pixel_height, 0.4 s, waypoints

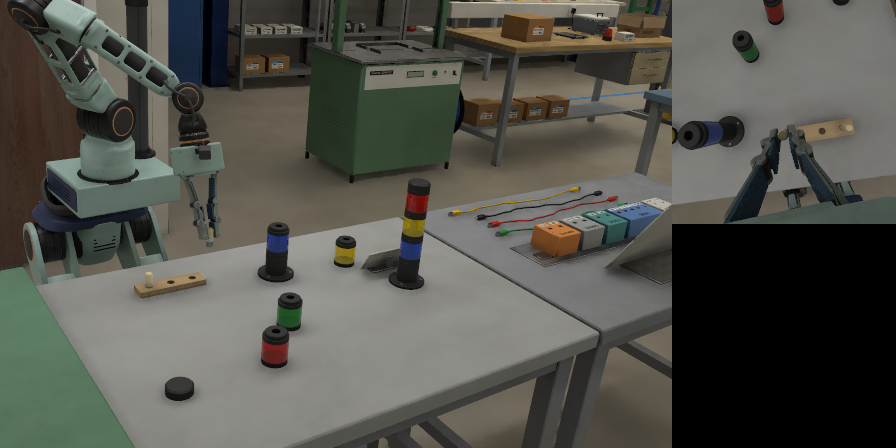R -221 658 1491, 21 94 -25, -78 1 -62, 15. Camera 787, 3 39 92, 100 -8 0

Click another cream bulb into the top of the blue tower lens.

R257203179500471499485
